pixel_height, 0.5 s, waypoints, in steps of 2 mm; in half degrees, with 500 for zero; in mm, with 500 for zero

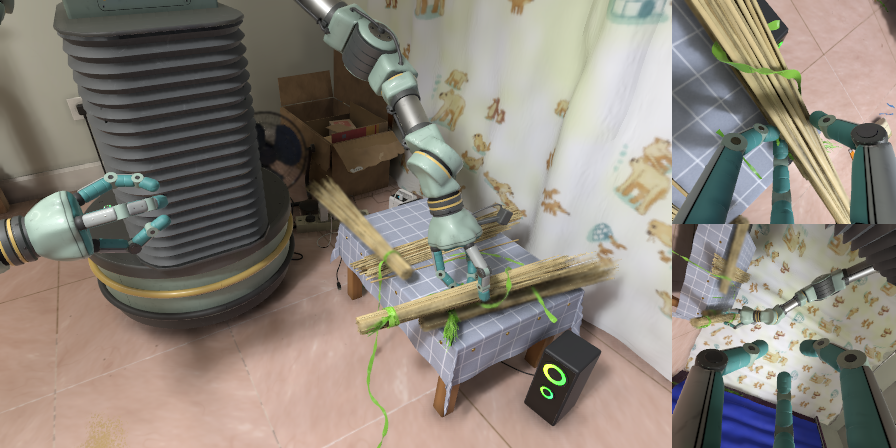R -260 304 509, 86 0 51, 0 -100 -1, 42, tips 0 -29 147, 25 15 147, -25 14 147. L 237 533 580, 30 88 -37, 29 -45 -84, 28, tips 0 41 147, 8 -10 147, -8 -10 147. Camera 834, -1 56 83, 100 2 0

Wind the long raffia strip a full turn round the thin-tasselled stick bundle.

R154203265500500500501t500500500i501500500m500500500 L466287148507500503485t500470490i487520488m515518488
